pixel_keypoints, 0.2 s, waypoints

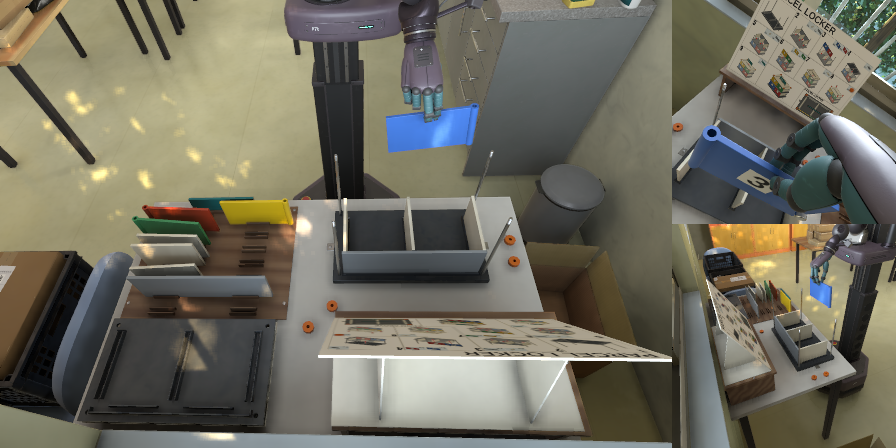R 195 -230 805, 18 57 80, -3 82 -57, 3, tips 15 37 124, 24 55 126, 7 55 125, -10 43 55, -22 42 51. Base. Camera 917, -6 -57 -82

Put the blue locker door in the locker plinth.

R618257513614331509615338514t502512496i498494497m499494497r500500500l500500500
